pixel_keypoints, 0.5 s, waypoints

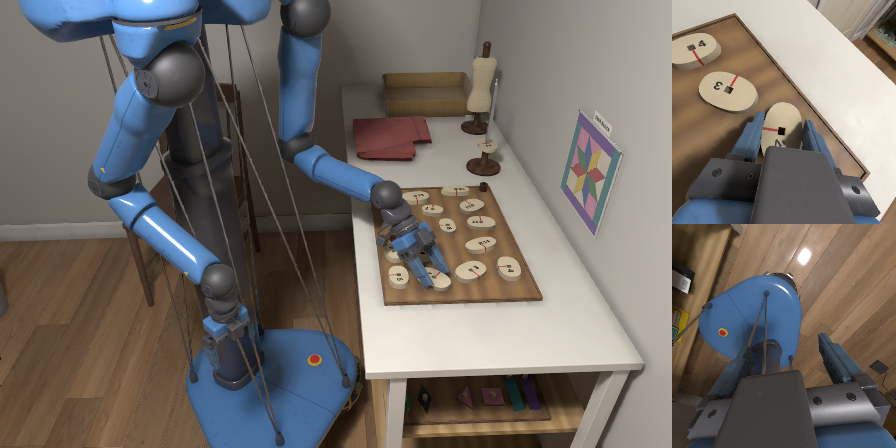R -251 306 1288, 3 81 58, -70 43 -57, 94. L 238 123 1281, 52 86 0, -70 43 -57, 55. Base. Camera 1683, -3 -81 -58

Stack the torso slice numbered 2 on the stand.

R389634500 L576459496603526507611504511 B500500500
